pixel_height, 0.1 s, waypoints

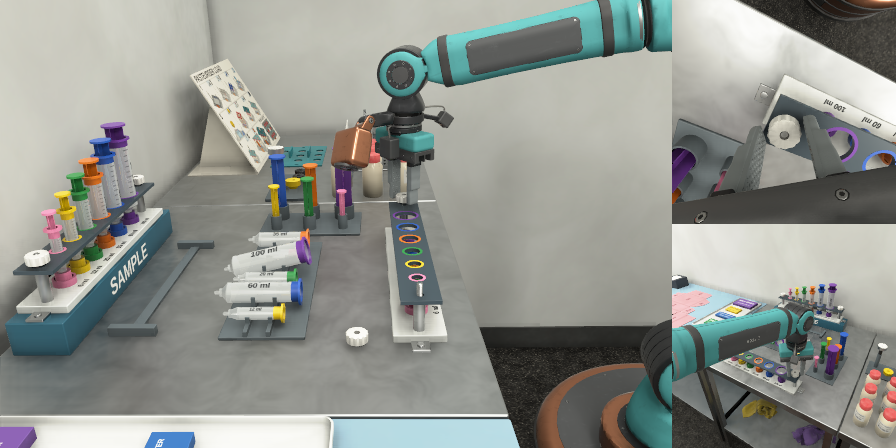R 112 346 1035, -1 100 0, 57 1 -82, 38. Camera 430, -1 36 93, 100 4 0

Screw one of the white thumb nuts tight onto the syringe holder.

R402193084500410499500
